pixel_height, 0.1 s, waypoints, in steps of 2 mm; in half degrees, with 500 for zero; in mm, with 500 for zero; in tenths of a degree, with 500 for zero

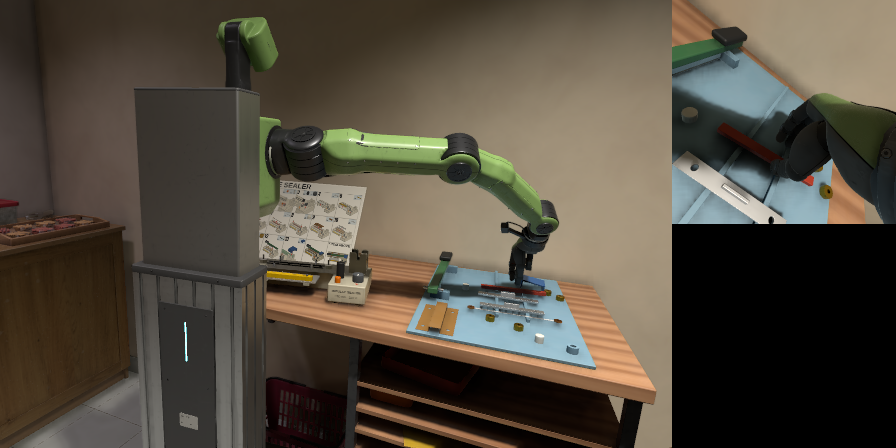R 521 360 1111, -2 100 0, 25 0 97, 26, tips 15 26 124, 23 67 125, 6 67 125, -10 40 66. Base. Camera 1235, 1 20 98, 100 -4 0

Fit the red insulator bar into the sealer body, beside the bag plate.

R512286426499502495499t500501500i500499500m500500500r500500500 B501500500
